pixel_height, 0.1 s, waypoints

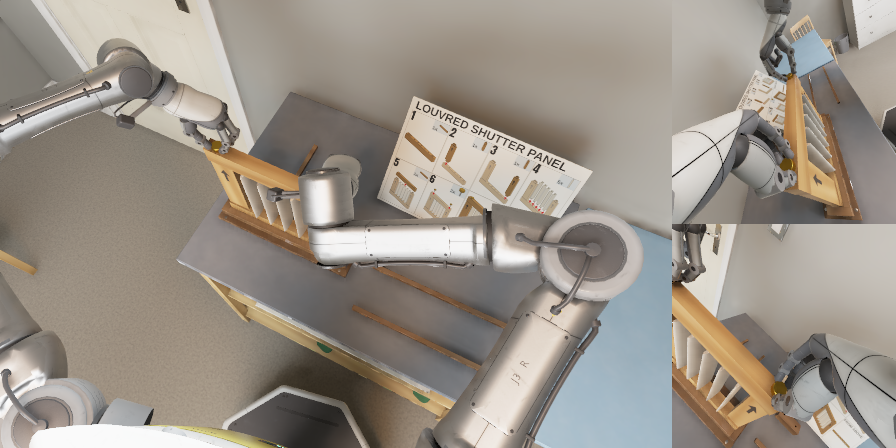R -17 781 417, -1 100 0, 24 1 97, 16, tips 16 34 134, 26 67 136, 6 66 135, -11 46 61. L -266 782 542, -1 100 1, -100 -1 7, 16, tips 16 -33 134, 26 -65 135, 6 -67 135, -11 -46 61. Base. Camera 1100, -2 91 42, 100 2 0

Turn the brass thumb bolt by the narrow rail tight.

R333196320500570499486t501524491i498488496m501493497r500500500 L215143317499571499486t501475491i498510496m500511495r500500500 B500500501
